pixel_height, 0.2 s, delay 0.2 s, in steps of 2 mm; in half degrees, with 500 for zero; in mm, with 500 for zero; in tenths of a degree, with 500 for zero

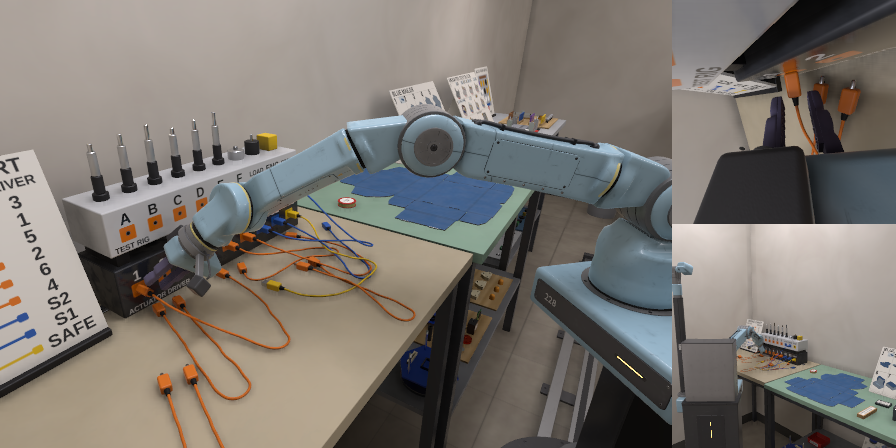R -309 392 635, -77 62 -15, 41 66 62, 24. Base. Camera 1325, 0 41 91, 100 -1 0

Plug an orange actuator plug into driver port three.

R175288470517480487500 B500500500
